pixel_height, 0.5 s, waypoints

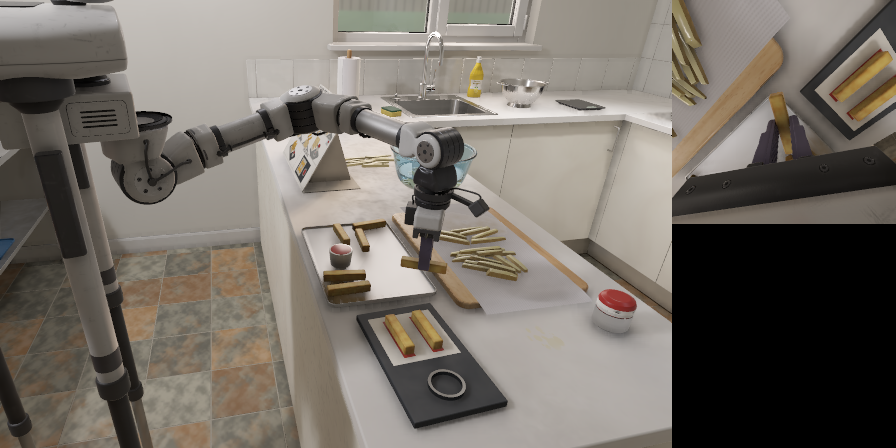R 183 460 774, 0 100 1, -29 1 -96, 17. Base. Camera 542, 1 45 89, 100 -3 0

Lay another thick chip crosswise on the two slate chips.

R426295082500456499498
